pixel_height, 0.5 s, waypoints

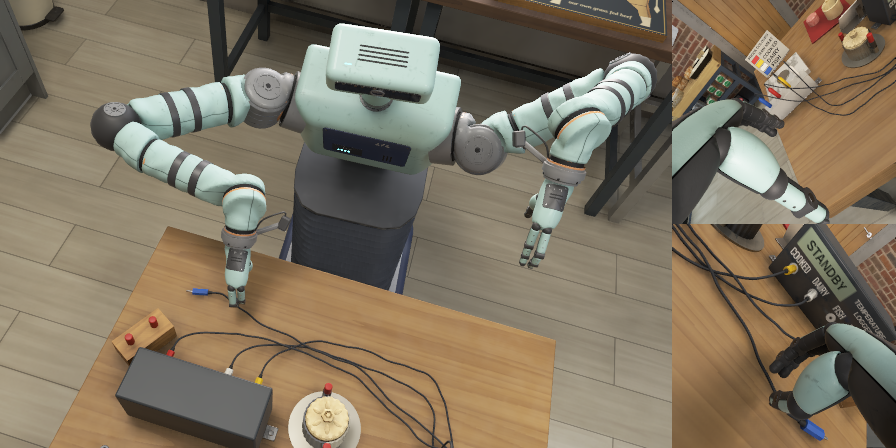R -87 1077 547, 0 100 0, -17 0 -99, 16, tips 5 27 103, 20 54 106, 8 58 105. L 402 835 550, 0 100 0, 21 0 98, 81, tips 13 10 103, 18 -89 104, 3 -90 105. Base. Camera 1110, 8 83 55, 100 -9 0

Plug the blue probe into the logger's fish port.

R228283060500492500525t507485501i500511500m499509500 L527236275 B500500500
